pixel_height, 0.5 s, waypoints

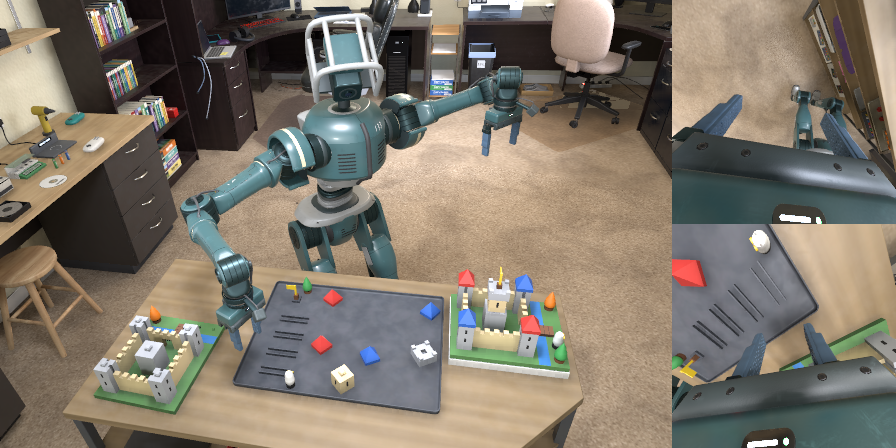R -262 894 832, 0 100 0, -58 0 -81, 54. L 459 691 1377, 1 100 0, -84 1 -55, 110. Base. Camera 1006, -3 57 82, 100 5 0

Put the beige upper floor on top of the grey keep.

R327358089499536500500 L499145315 B500500500
